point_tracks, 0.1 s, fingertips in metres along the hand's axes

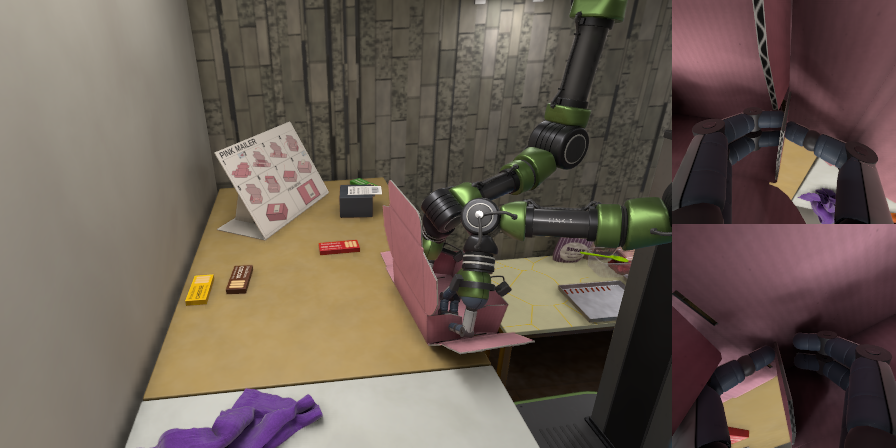R 199 156 1128, -24 91 33, -26 27 -93, 17, tips 0 -18 129, 12 17 131, -12 17 131. L 235 214 935, -25 83 50, 10 54 -84, 0, tips 0 7 128, 12 -7 129, -12 -7 130. Base. Camera 643, -4 -90 -43
0: (429.9, 242.2, 1.089)
1: (415.8, 282.8, 1.145)
2: (414.4, 288.7, 1.111)
3 thumb: (0.000, -0.018, 0.129)
4 index: (0.012, 0.017, 0.131)
5 middle: (-0.012, 0.017, 0.131)
10: (472.3, 282.8, 0.875)
11: (450.4, 330.7, 0.927)
12: (447.4, 323.6, 0.944)
13 thumb: (0.000, 0.007, 0.128)
14 index: (0.012, -0.007, 0.129)
15 middle: (-0.012, -0.007, 0.130)
base: (0.000, 0.000, 0.000)

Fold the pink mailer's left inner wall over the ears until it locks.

0: (428.9, 242.6, 1.088)
1: (415.6, 282.2, 1.149)
2: (412.1, 288.2, 1.115)
3 thumb: (0.000, -0.019, 0.130)
5 middle: (-0.012, 0.017, 0.130)
10: (472.4, 283.1, 0.875)
11: (450.4, 331.0, 0.927)
12: (447.4, 323.9, 0.944)
13 thumb: (0.000, -0.003, 0.122)
14 index: (0.012, 0.002, 0.124)
15 middle: (-0.012, 0.003, 0.124)
